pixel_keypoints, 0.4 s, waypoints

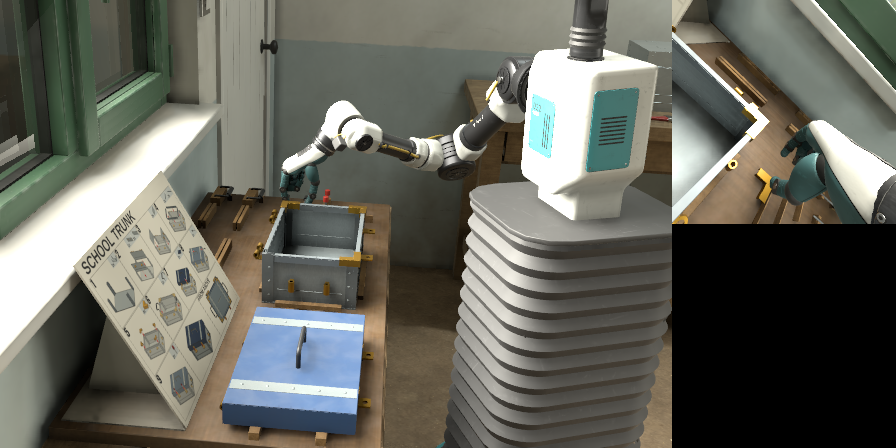R -90 -55 1837, -4 92 39, -100 -1 -8, 19, tips 15 23 124, 15 71 126, 6 43 74, -10 40 66, -22 39 60. Base. Camera 765, 4 -92 -38

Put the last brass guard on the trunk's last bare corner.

R465398507473470505453469508t500500500i500500500m500500500r500500499l500500500 B500500500
